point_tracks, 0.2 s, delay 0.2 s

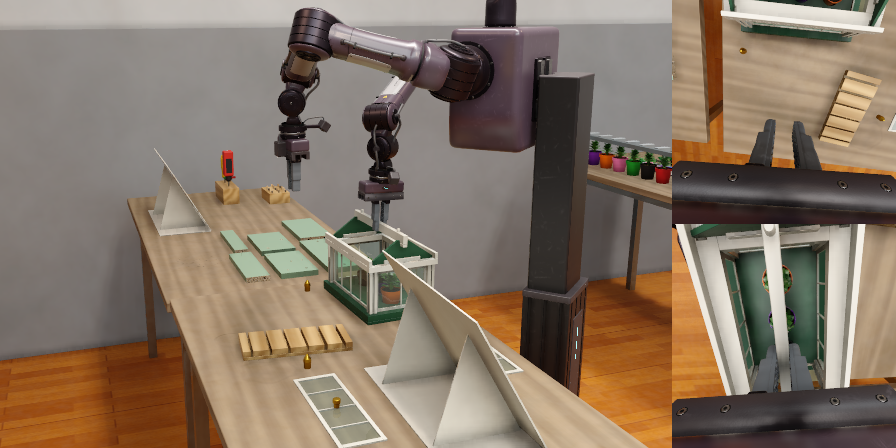R 114 5 2030, -3 97 24, -92 7 -37, 11. L -105 -97 1938, 1 97 26, 38 23 -90, 19. Base. Camera 732, -1 -97 -26
0: (380.4, 180.1, 2.001)
1: (383.8, 224.6, 2.035)
2: (373.1, 225.4, 2.024)
10: (292.0, 136.7, 1.907)
11: (295.7, 185.8, 1.920)
12: (290.6, 183.0, 1.955)
base: (0.000, 0.000, 0.000)

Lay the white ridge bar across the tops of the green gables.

0: (378.3, 181.7, 1.999)
1: (381.6, 226.0, 2.034)
2: (374.6, 226.9, 2.026)
10: (292.3, 136.6, 1.907)
11: (296.0, 185.7, 1.921)
12: (290.9, 182.8, 1.955)
